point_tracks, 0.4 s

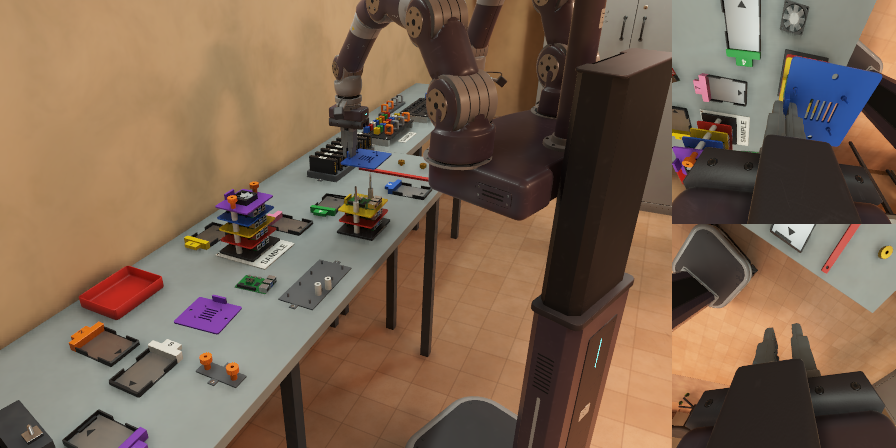R 382 -282 1639, 3 88 47, -20 -46 87, 21. L 37 -194 1508, 3 88 47, 88 19 -43, 5. Base. Camera 1604, -4 -88 -47
0: (469.2, 85.4, 1.582)
1: (468.9, 128.6, 1.621)
2: (463.3, 124.3, 1.657)
10: (347.6, 106.7, 1.452)
11: (352.8, 151.2, 1.503)
12: (344.6, 149.9, 1.514)
base: (0.000, 0.000, 0.000)

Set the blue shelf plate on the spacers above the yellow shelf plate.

0: (469.0, 85.5, 1.584)
1: (468.7, 128.7, 1.622)
2: (463.1, 124.4, 1.658)
10: (347.2, 122.4, 1.471)
11: (351.6, 165.6, 1.523)
12: (344.9, 164.5, 1.532)
